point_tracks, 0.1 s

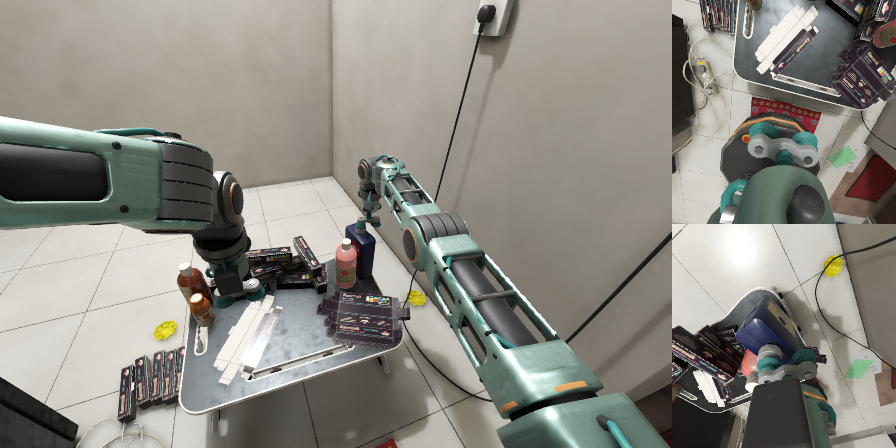R 103 1 860, 0 80 61, 100 -3 4, 40. L -160 122 453, 0 80 60, 95 -18 24, 40. Camera 986, 0 -80 -60
0: (370.2, 190.8, 0.787)
1: (357.9, 223.8, 0.859)
2: (376.6, 223.2, 0.861)
10: (221.2, 241.2, 0.381)
11: (257.6, 291.2, 0.460)
12: (220.4, 300.1, 0.445)

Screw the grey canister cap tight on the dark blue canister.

0: (370.2, 192.2, 0.790)
1: (357.9, 224.9, 0.862)
2: (376.6, 224.3, 0.864)
10: (221.1, 241.2, 0.381)
11: (257.5, 291.2, 0.460)
12: (220.3, 300.1, 0.445)
